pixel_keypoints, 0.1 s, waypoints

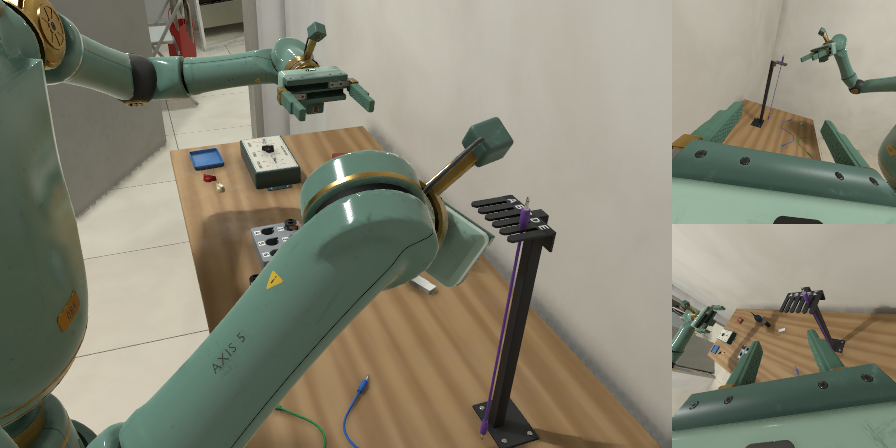R 100 -5 570, 39 -2 92, 76 57 -31, 63. L -1 -187 982, 41 54 -74, -91 18 -37, 110. Base. Camera 693, 0 -85 -53

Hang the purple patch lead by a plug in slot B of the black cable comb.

R570469517579447514648522503 L471285500 B500500500
